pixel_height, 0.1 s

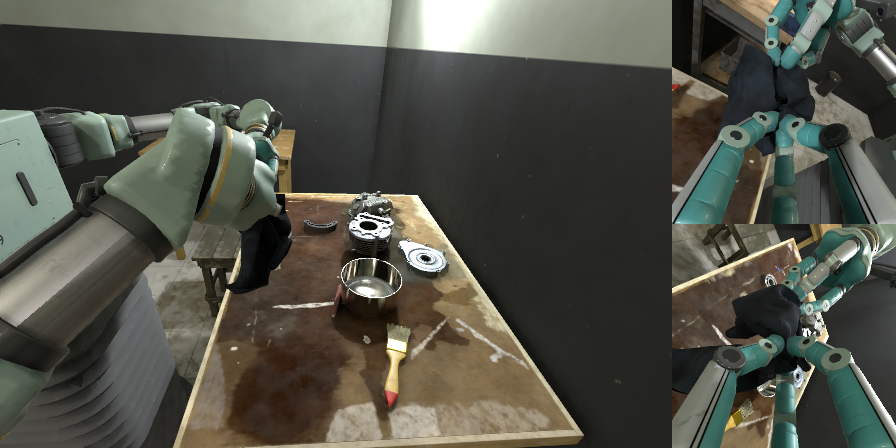R -118 219 432, -6 53 85, 80 -48 36, 2, tips 0 -8 148, 6 7 148, -8 6 148. L -144 238 512, 9 31 -95, -47 -83 -31, 0, tips 0 3 146, 7 -6 150, -6 -3 149. Camera 556, 3 51 86, 100 -5 0

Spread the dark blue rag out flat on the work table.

R258199333501506497526t500525484i472481475m529482476 L255173344523497503549t500473480i462524462m539522462
